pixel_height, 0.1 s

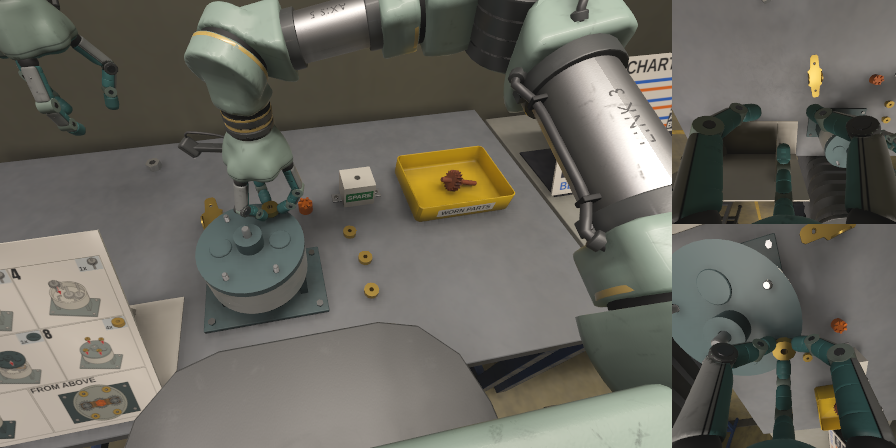R -106 399 346, 0 100 0, 54 0 84, 21, tips 0 -19 146, 16 9 146, -16 9 145. L -371 280 428, 0 100 0, 76 0 65, 59, tips 0 37 147, 33 -19 147, -32 -19 147. Camera 569, 0 79 61, 100 0 0

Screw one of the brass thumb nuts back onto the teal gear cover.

R269204171501575500485t500514494i482489489m517491491 L082109290500500500499i500500500m500500500
